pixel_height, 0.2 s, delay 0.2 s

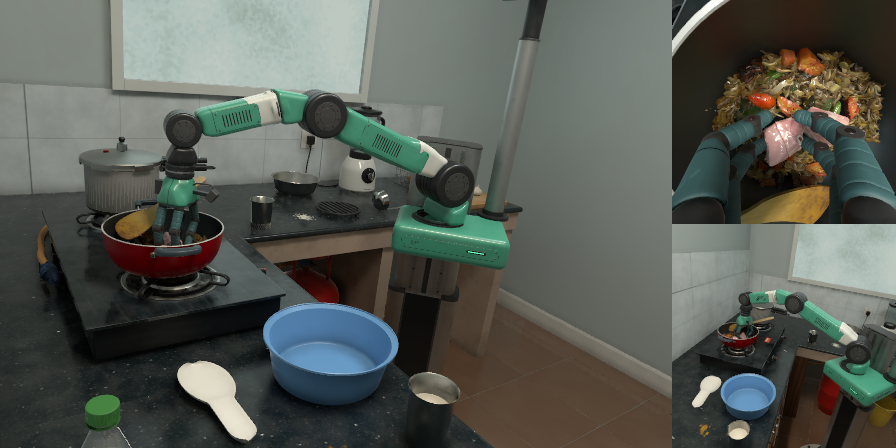R -307 431 1074, -3 100 -2, -20 -2 -98, 23, tips 18 -20 147, 18 19 146, -18 27 149, -18 -26 149. Camera 590, 3 31 95, 99 -11 0

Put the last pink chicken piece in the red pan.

R175240161500500500535t500484500i500522499m500511496r500488496
